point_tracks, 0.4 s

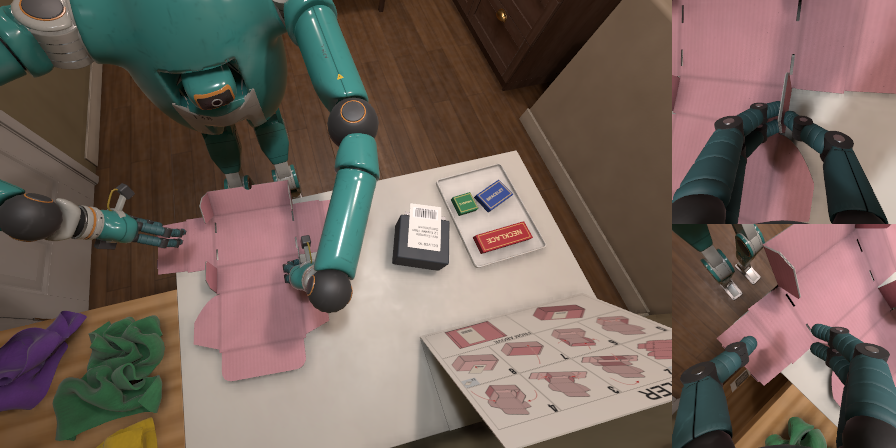R -384 16 679, 37 11 92, 87 31 -39, 60, tips 0 -39 146, 12 38 147, -12 38 147. L -82 102 711, -31 -2 95, 94 -16 30, 0, tips 0 7 145, 12 -7 146, -12 -8 146. Base. Camera 751, 0 -36 -93
0: (109.2, 224.5, 0.569)
1: (154.5, 224.6, 0.695)
2: (177.4, 235.9, 0.664)
3: (0.000, -0.039, 0.146)
4: (0.012, 0.038, 0.147)
5: (-0.012, 0.038, 0.147)
10: (312.2, 275.6, 0.596)
11: (304.4, 265.0, 0.714)
12: (296.2, 266.7, 0.708)
13: (0.000, 0.007, 0.145)
14: (0.012, -0.007, 0.146)
15: (-0.012, -0.008, 0.146)
base: (0.000, 0.000, 0.000)

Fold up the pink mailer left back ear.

0: (101.2, 228.0, 0.586)
1: (156.3, 221.7, 0.706)
2: (171.1, 240.3, 0.668)
10: (312.2, 275.6, 0.597)
11: (304.5, 265.0, 0.714)
12: (296.2, 266.7, 0.708)
13: (0.000, -0.013, 0.134)
14: (0.012, 0.008, 0.139)
15: (-0.012, 0.007, 0.139)
